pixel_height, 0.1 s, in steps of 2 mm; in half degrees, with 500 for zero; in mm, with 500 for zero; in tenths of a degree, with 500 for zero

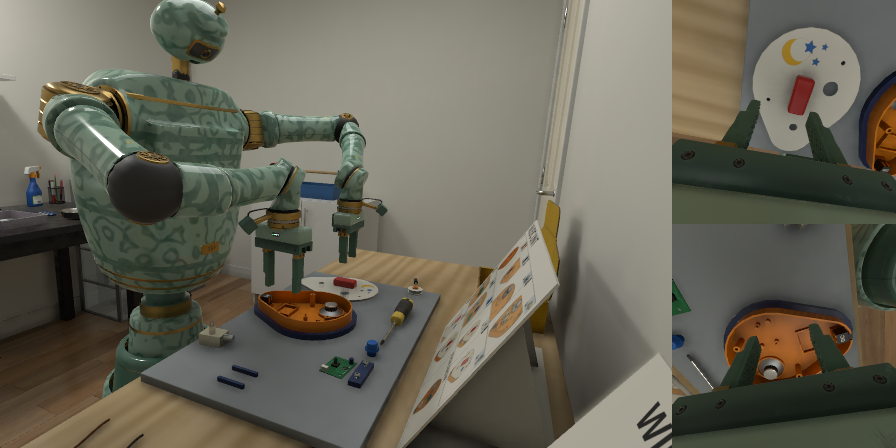R -97 279 767, 1 100 0, -86 0 51, 59. L 44 289 1028, 0 100 0, -40 0 -92, 56. Base. Camera 1150, 1 19 98, 100 -4 0

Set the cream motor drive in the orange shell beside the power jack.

R272284435500462500500 L347255431 B500500500
